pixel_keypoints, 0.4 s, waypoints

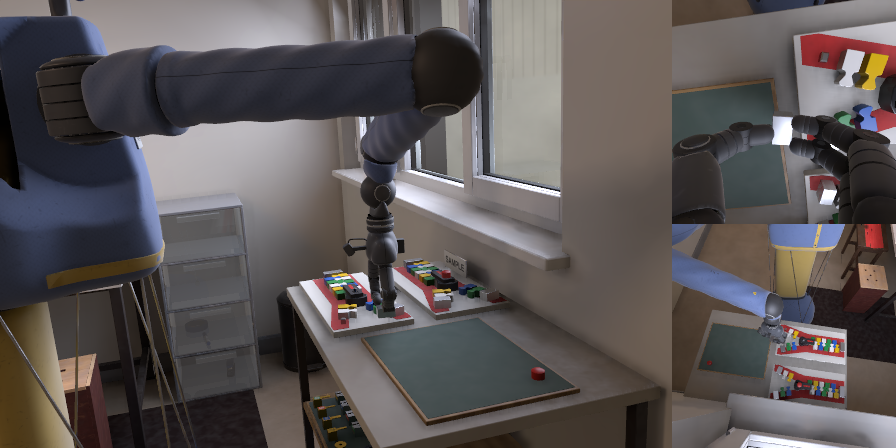R 111 185 1320, 8 97 21, -7 -21 98, 18, tips 0 -23 159, 15 18 160, -15 18 160. Camera 537, -7 -97 -21

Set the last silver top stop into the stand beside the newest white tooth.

R508543530512619535512614524t500507497i500495498m500496498
